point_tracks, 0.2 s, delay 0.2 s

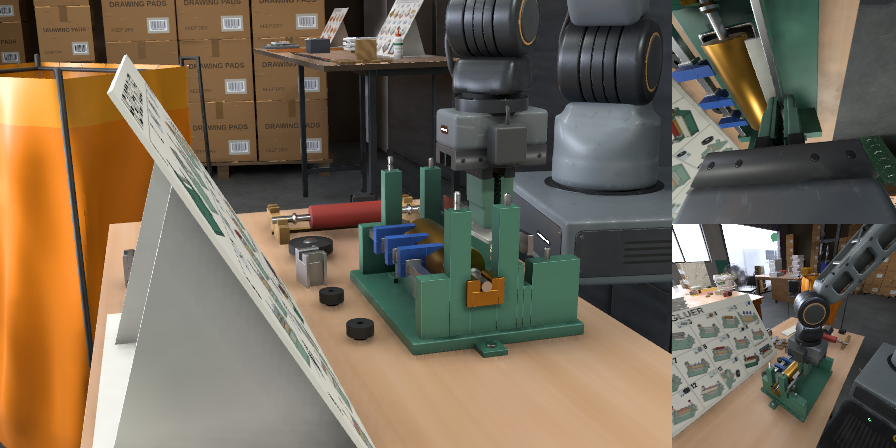R 154 -12 808, 3 97 25, 97 -8 22, 6. Base. Camera 297, -3 -97 -25
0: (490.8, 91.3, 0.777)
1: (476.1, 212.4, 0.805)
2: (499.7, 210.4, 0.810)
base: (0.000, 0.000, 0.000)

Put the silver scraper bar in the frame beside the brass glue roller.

0: (489.5, 92.8, 0.773)
1: (477.3, 213.3, 0.806)
2: (495.8, 211.4, 0.810)
